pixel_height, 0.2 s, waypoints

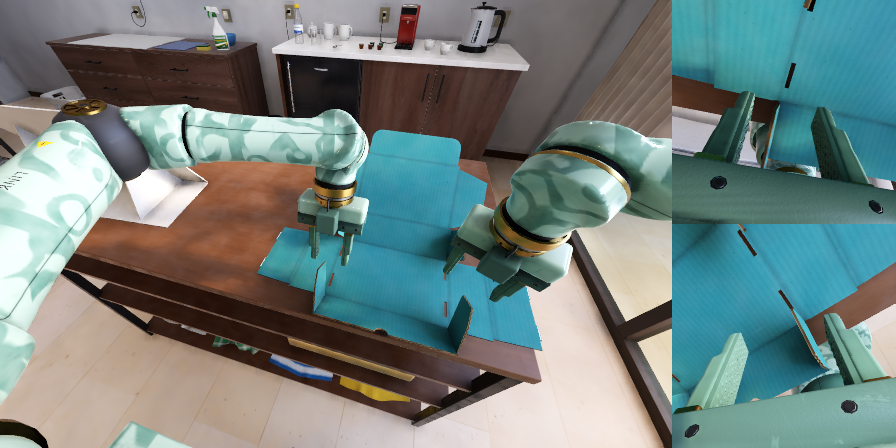R 213 334 205, 1 99 11, 79 6 -61, 64. L -11 377 285, -7 97 -22, 96 0 -27, 48. Base. Head 16 46. Camera 454, 0 72 70, 100 0 0

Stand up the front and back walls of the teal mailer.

R474277125504517501503 L329250085508500497500 B500500500
